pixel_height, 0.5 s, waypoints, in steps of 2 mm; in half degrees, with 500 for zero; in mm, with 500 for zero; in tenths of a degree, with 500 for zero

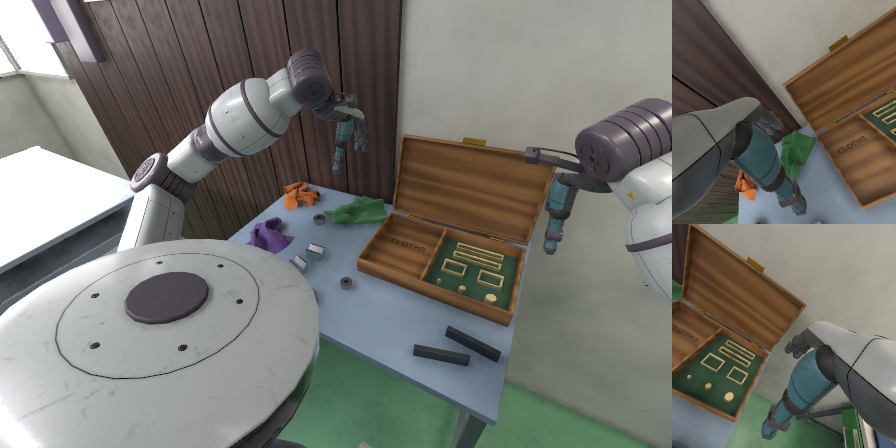R 403 415 493, 0 100 -1, 52 1 86, 119, tips 21 -14 152, 30 130 154, 6 130 155. L 10 378 783, 0 100 -1, -52 -1 -86, 119, tips 22 14 152, 30 -130 154, 6 -130 154. Base. Camera 1554, -5 61 79, 100 8 0

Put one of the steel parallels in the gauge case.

R553223572501500500500 L348155590501500500500 B392500500
